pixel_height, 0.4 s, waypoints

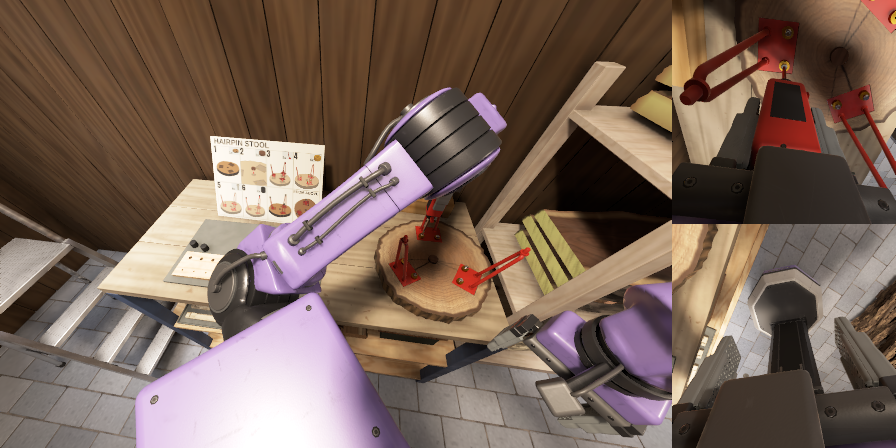R 283 388 48, 0 100 0, 53 0 -85, 94. L 298 444 481, 0 100 1, -20 1 -98, 46. Base. Head 58 49. Camera 665, 0 75 66, 100 0 0

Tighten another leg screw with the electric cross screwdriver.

R531374277500500500500 L436201213499500500490 B500500500
